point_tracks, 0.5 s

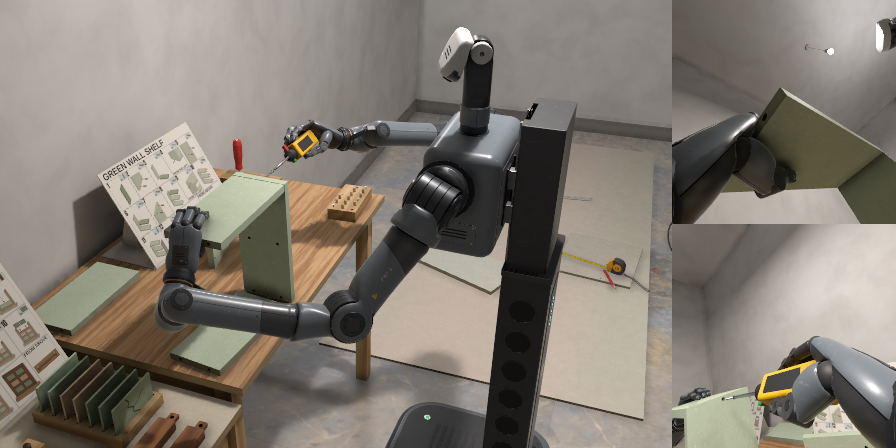R -92 -200 1927, -54 60 -59, -73 -68 -3, 36, tips 17 23 123, 26 74 125, 6 79 125, -15 73 121. L -289 -4 1592, 11 -47 88, 1 88 47, 11, tips 17 -31 123, 25 -59 124, 6 -59 124, -14 -59 121. Base. Camera 1092, -1 -88 -48
0: (324.8, 122.8, 1.998)
1: (307.7, 154.1, 1.928)
2: (291.9, 139.4, 1.926)
3: (0.017, 0.023, 0.123)
4: (0.026, 0.074, 0.125)
5: (0.006, 0.079, 0.125)
6: (-0.015, 0.073, 0.121)
10: (185.4, 248.6, 1.487)
11: (202.0, 227.2, 1.599)
12: (200.6, 214.6, 1.585)
13: (0.017, -0.031, 0.123)
14: (0.025, -0.059, 0.124)
15: (0.006, -0.059, 0.124)
16: (-0.014, -0.059, 0.121)
base: (0.000, 0.000, 0.000)

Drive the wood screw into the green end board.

0: (323.5, 122.7, 1.990)
1: (304.3, 152.2, 1.920)
2: (292.5, 141.2, 1.919)
3: (0.025, 0.076, 0.092)
4: (0.022, 0.036, 0.109)
5: (0.007, 0.058, 0.118)
6: (-0.018, 0.072, 0.121)
10: (185.8, 248.4, 1.486)
11: (202.0, 224.5, 1.596)
12: (201.0, 216.4, 1.587)
13: (0.027, -0.084, 0.087)
14: (0.022, -0.028, 0.106)
15: (0.006, -0.042, 0.115)
16: (-0.013, -0.051, 0.117)
